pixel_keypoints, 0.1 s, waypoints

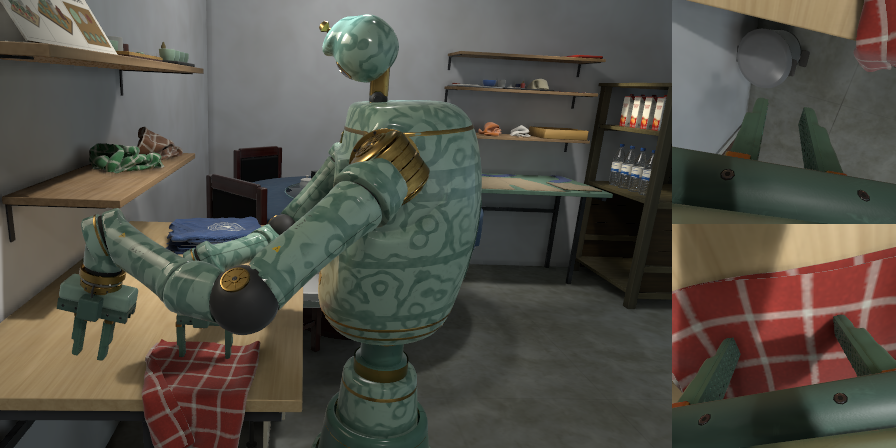R -291 283 1138, -5 97 25, 100 4 4, 90. L -419 213 872, -26 93 25, 96 24 10, 31. Base. Camera 1397, 5 -96 -26

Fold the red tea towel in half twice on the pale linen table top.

R362631446337708448388710448 L266590500271689500240680500 B500500500
